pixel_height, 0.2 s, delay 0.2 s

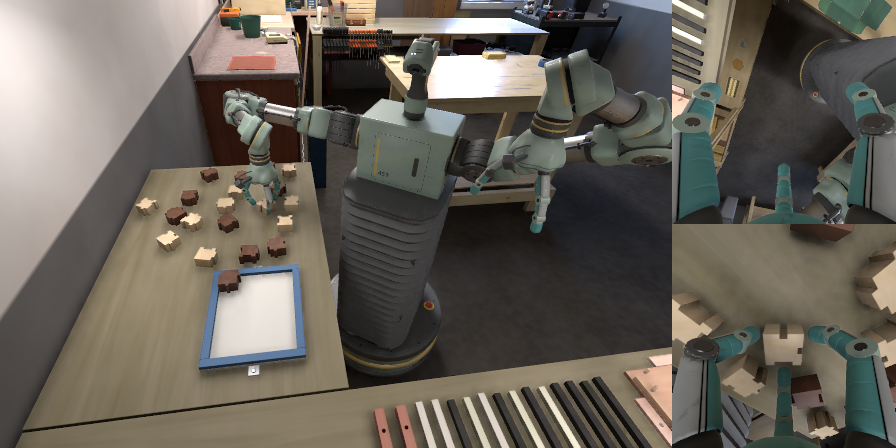R -208 670 898, 0 100 0, -42 0 91, 62, tips 0 -39 147, 34 20 147, -34 20 147. L 381 412 577, 0 100 0, -89 0 45, 142, tips 0 82 147, 71 -41 147, -71 -41 147. Base. Camera 703, 2 64 76, 100 -3 0

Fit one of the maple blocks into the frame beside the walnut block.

R265201033500500500472t500515500i487493500m513492500 L516199291500500500500 B500500500
